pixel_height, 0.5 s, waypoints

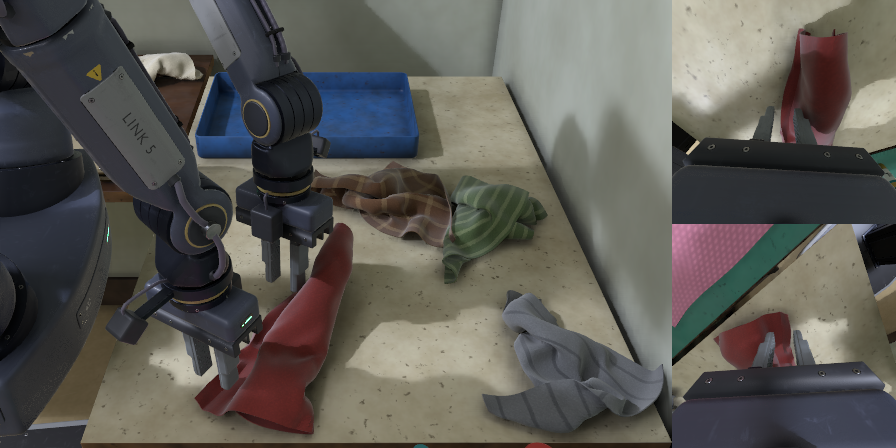R -131 573 518, 2 100 5, -85 -1 52, 26. L -63 566 666, -2 100 -8, 85 -2 -52, 27. Base. Camera 611, 0 59 81, 100 0 0

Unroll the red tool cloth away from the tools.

R216380018500501500500 L287292018500500500500 B500500500
